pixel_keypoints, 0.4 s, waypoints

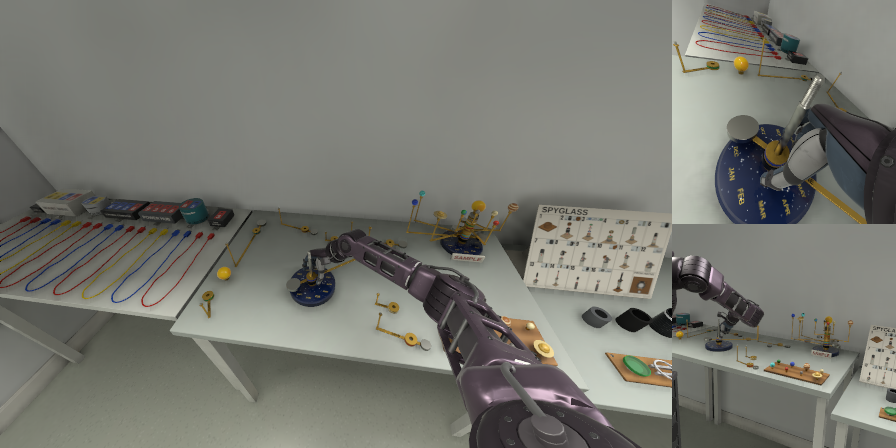R -77 158 719, -28 87 39, -65 -48 59, 40, tips 13 3 105, 13 75 106, 5 36 62, -9 34 54, -19 33 47. Base. Camera 635, 0 -78 -63

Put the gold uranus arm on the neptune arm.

R484515474479572479470558473t500500500i499500500m500500501r500500501l501500501 B500500500
